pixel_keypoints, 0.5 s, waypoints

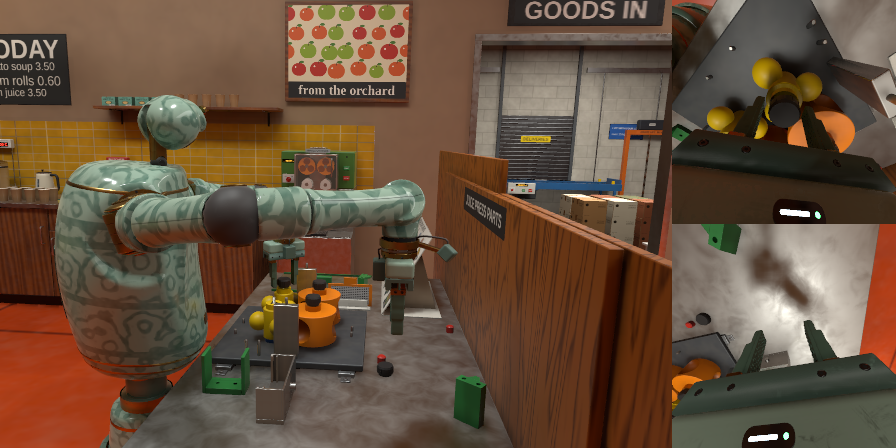R 109 175 870, -2 99 16, -8 16 -98, 54. L -151 167 1407, -2 98 18, 86 -7 51, 53. Base. Camera 1418, 2 -99 -17

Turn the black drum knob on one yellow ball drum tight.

R561546500 L448524501456585484440583517 B500500500
